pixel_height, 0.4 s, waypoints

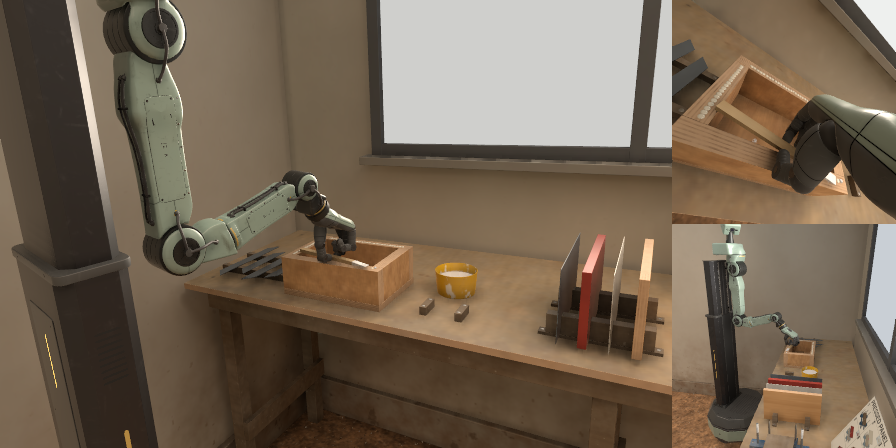R -32 474 1346, 0 100 0, 68 0 73, 4, tips 22 39 128, 24 71 131, 8 52 90, -13 48 80. Base. Camera 580, -1 27 96, 100 6 0

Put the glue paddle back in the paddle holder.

R333260104500500500496t501502499i501497498m500500494r500500494
